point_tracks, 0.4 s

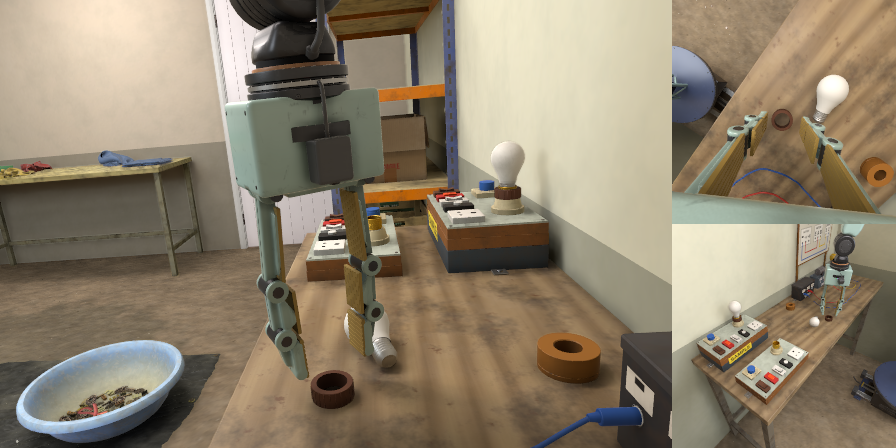R -8 117 481, 10 96 27, 89 -21 40, 60. Base. Camera 294, -9 -97 -25
0: (313.8, 224.9, 0.449)
1: (290.3, 350.4, 0.465)
2: (361.7, 326.3, 0.497)
base: (0.000, 0.000, 0.000)

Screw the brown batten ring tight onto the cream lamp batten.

0: (315.9, 237.8, 0.453)
1: (291.1, 362.9, 0.466)
2: (362.3, 339.1, 0.499)
